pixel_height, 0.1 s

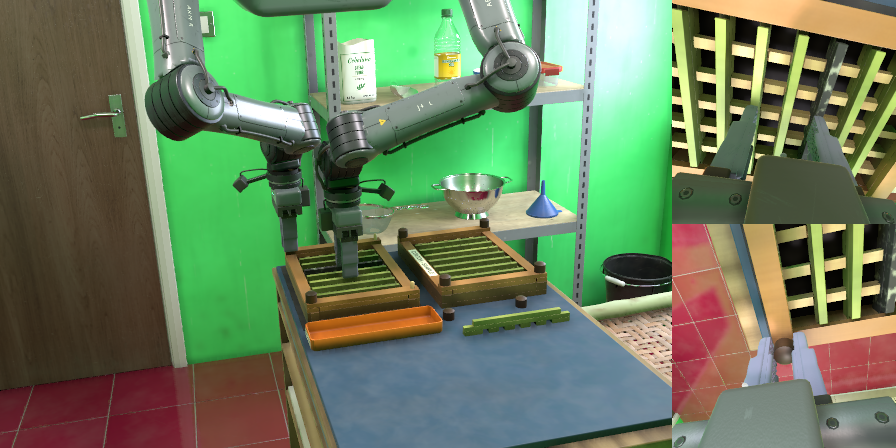R -123 523 1413, 0 100 0, 20 0 -98, 19. L -9 533 1302, 0 100 0, -20 0 98, 50. Base. Camera 594, -2 33 95, 100 5 0

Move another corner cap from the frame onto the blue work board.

R288237081500500500481 L346269051 B500500500
